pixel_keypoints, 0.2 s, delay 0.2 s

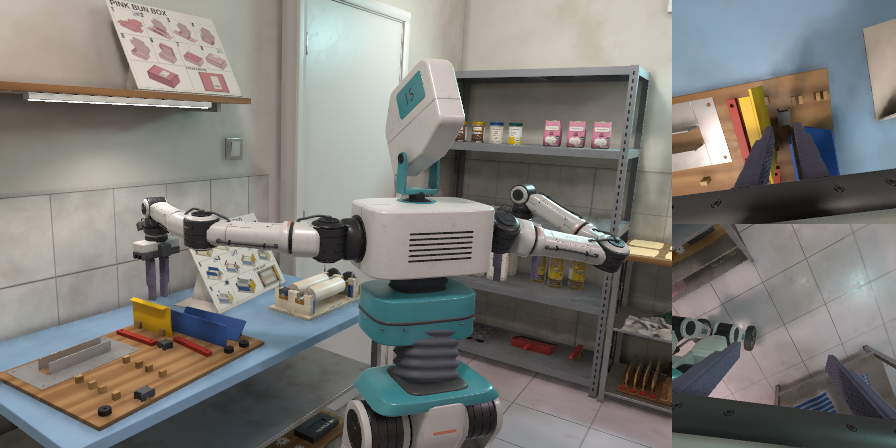R 565 163 1699, -3 98 19, 95 -3 32, 128. L -525 207 1595, -3 98 19, 55 -14 82, 30. Base. Camera 635, 3 -98 -19

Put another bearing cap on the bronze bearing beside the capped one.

R681520500 L323567506 B500500500
